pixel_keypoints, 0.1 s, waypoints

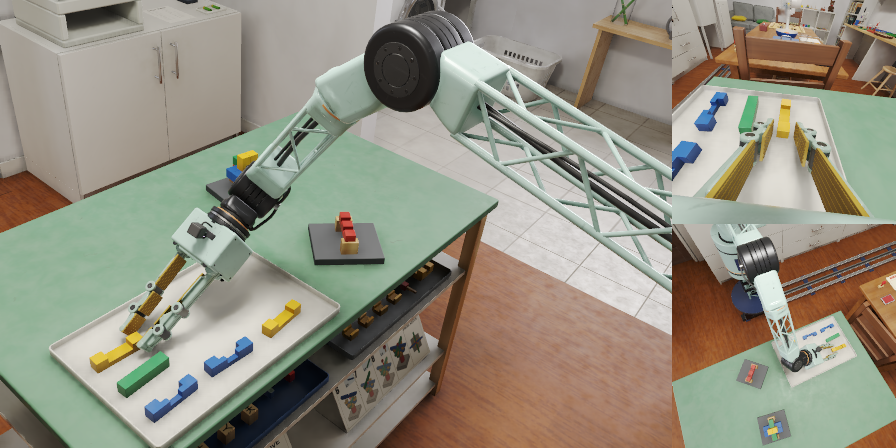R -356 196 1172, -60 78 -20, -74 -44 51, 42. Camera 890, 9 -82 -57

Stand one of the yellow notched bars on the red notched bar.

R349581500312664506301650494
